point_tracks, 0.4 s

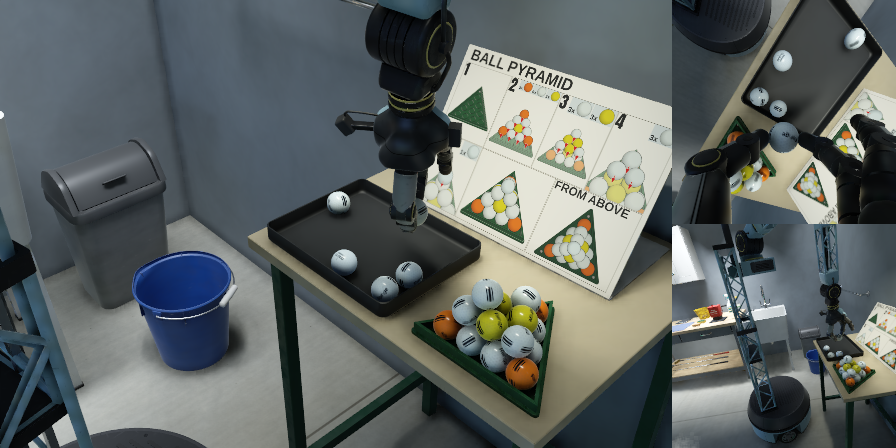R 112 -29 1049, 9 70 71, 28 -70 65, 37, tips 0 -31 176, 30 95 176, 0 28 178, -30 95 176. Camera 736, -3 -83 -56
0: (411.2, 138.4, 0.964)
1: (407.9, 216.5, 1.030)
2: (416.0, 189.8, 1.067)
3: (0.000, -0.031, 0.176)
4: (0.030, 0.095, 0.176)
5: (0.000, 0.028, 0.178)
6: (-0.030, 0.095, 0.176)

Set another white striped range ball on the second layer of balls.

0: (450.2, 157.3, 0.917)
1: (445.2, 235.2, 0.987)
2: (450.4, 214.4, 1.015)
3: (0.000, -0.024, 0.174)
5: (0.000, 0.018, 0.175)
6: (-0.030, 0.096, 0.176)
